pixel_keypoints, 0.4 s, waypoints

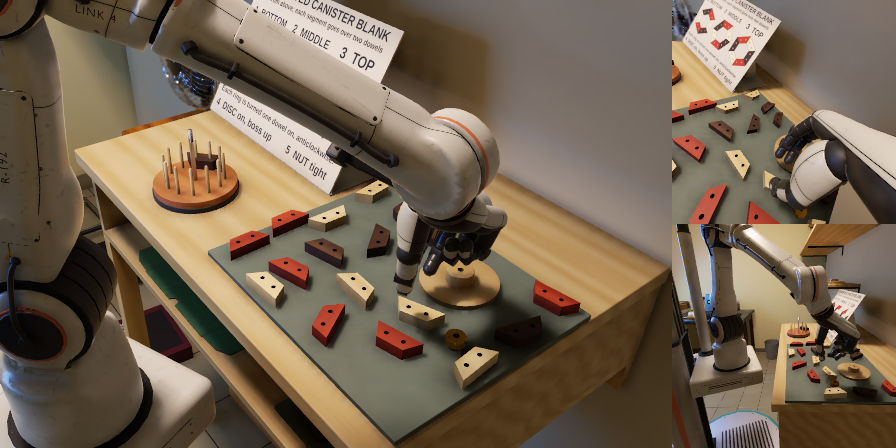R 104 61 920, -17 75 64, 50 -49 71, 34, tips 21 39 176, 34 94 178, 9 94 178, -14 57 94, -30 55 84. Base. Camera 661, 2 -82 -57

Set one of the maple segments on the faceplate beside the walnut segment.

R617502496585622497600590494t500500500i500500500m500500500r500500500l500500500 B500500500
